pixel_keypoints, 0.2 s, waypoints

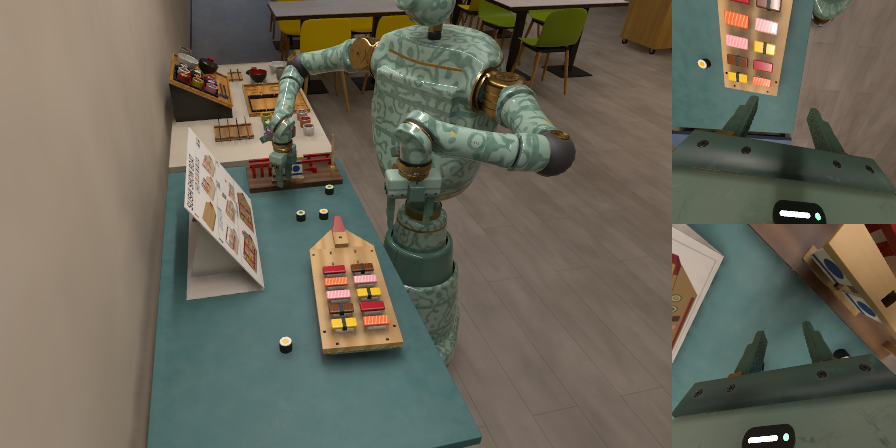R -181 -155 1747, -1 81 59, 41 -54 74, 51. L 160 -6 1101, -1 82 57, 100 -4 8, 69. Base. Camera 1713, 1 -82 -57

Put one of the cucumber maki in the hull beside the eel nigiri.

R446387499443440499453426499 L577424499591494499552497499 B501531462
